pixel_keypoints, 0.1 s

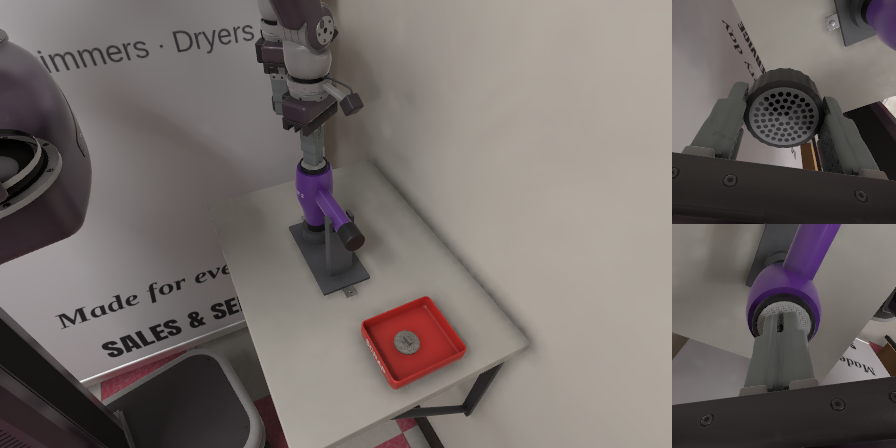R -41 -123 717, 0 71 70, -51 60 -62, 3. L -99 -248 794, 0 72 70, -15 69 -71, 58. Base. Camera 631, 0 -71 -70

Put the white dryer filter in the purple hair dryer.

R473305500482390506471406493 L445222500447327504454303496 B500500500
